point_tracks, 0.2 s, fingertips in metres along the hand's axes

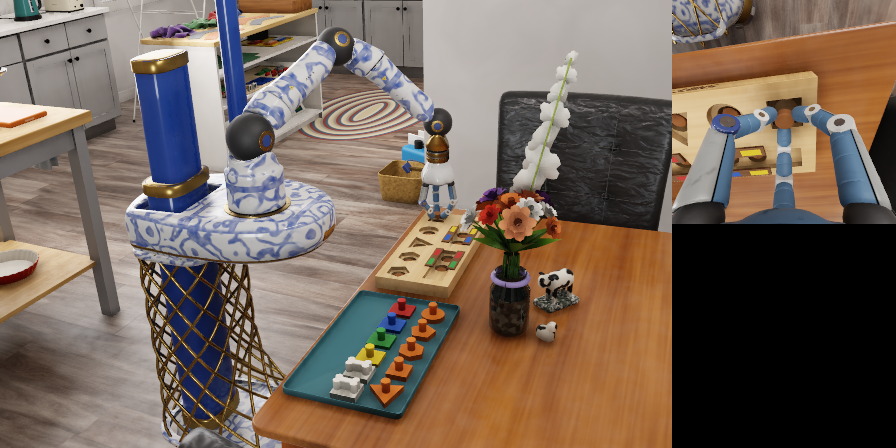R 275 -32 2042, 5 91 41, 87 -24 42, 20, tips 0 -18 146, 17 9 146, -15 9 147. Base. Camera 1604, -6 -91 -41
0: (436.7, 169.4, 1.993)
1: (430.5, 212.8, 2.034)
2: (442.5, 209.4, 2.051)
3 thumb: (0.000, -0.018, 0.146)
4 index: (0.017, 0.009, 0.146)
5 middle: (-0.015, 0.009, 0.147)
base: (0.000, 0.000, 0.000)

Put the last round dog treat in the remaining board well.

0: (436.8, 169.3, 1.993)
1: (433.1, 212.0, 2.038)
2: (440.7, 209.8, 2.048)
3 thumb: (0.000, -0.016, 0.146)
4 index: (0.014, 0.008, 0.145)
5 middle: (-0.013, 0.008, 0.145)
